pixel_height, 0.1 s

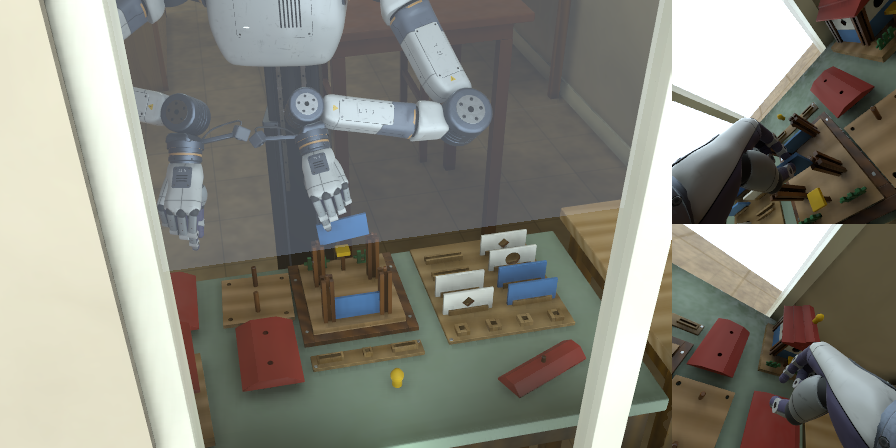R -287 865 1203, 0 100 0, -7 0 -100, 11, tips 15 28 125, 15 65 125, 6 43 74, -10 40 66, -21 39 59. L -52 904 1294, 19 98 -3, -15 6 99, 0, tips 18 -40 123, 17 -58 125, 6 -44 75, -10 -40 66, -21 -39 59. Base. Camera 1066, -2 57 82, 100 4 0

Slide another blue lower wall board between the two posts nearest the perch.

R196237200500500500499t500500500i500500500m500500500r500500500l500500499 L327222159499500505500t501496499i500505498m500500500r500500501l501500500 B500500500
